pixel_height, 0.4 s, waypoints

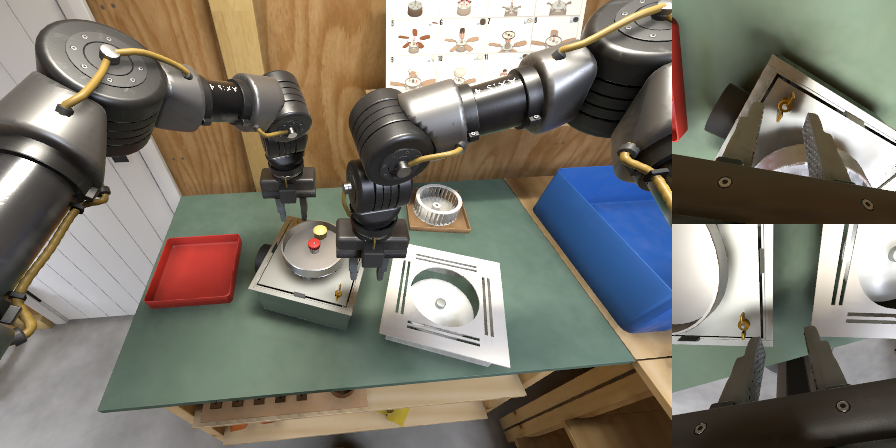R 57 467 314, 0 100 0, 100 0 -1, 37. L -98 503 498, 0 100 0, 100 0 4, 37. Base. Head 0 47. Camera 649, 0 73 68, 100 0 0

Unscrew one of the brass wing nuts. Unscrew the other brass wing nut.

R337281150500494501500 L293214146500500500500 B500500500
